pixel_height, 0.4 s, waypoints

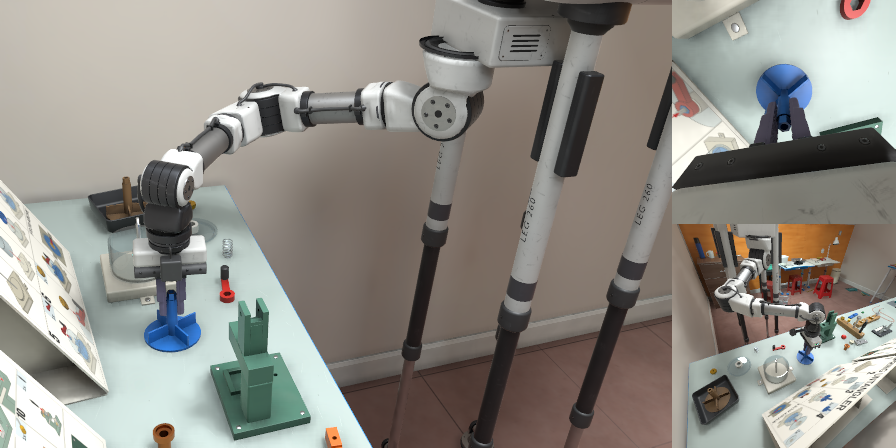R -217 684 921, 0 100 -1, 97 1 25, 17. Base. Camera 743, 4 48 88, 100 -8 0

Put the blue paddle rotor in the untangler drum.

R169285095501500500483 B500500500
